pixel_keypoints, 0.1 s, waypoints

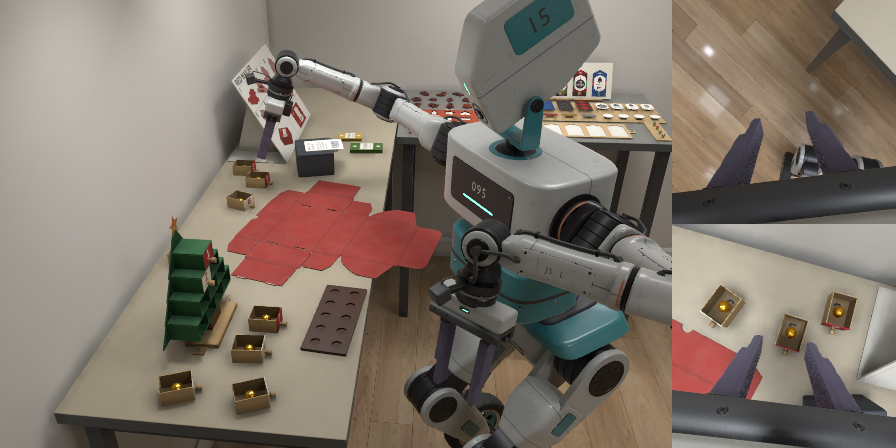R -206 -211 1822, -29 82 49, 3 -50 87, 56. L 199 265 1054, -10 91 39, -70 -34 63, 57. Base. Camera 1649, -3 -86 -50

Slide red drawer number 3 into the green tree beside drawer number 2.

R433333529421395530426379529 L632645500601721500638756500 B500500500
